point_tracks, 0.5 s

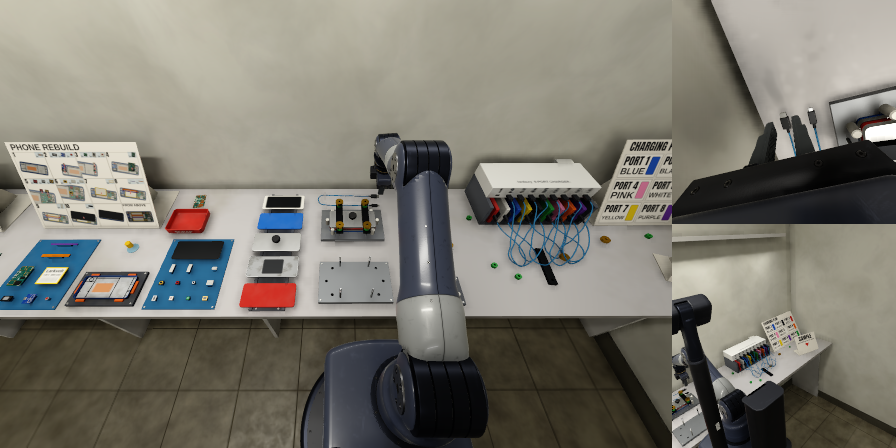R 170 -136 990, 5 46 89, -2 89 -46, 24. Base. Head 0 52. Camera 1541, 0 -61 -79
0: (383.0, 166.6, 0.883)
1: (379.2, 182.4, 1.000)
2: (379.9, 192.0, 0.979)
base: (0.000, 0.000, 0.000)
head: (0.000, 0.909)

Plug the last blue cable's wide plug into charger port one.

0: (379.0, 168.3, 0.905)
1: (375.9, 184.7, 1.020)
2: (376.5, 193.9, 0.998)
head: (-0.003, 0.906)
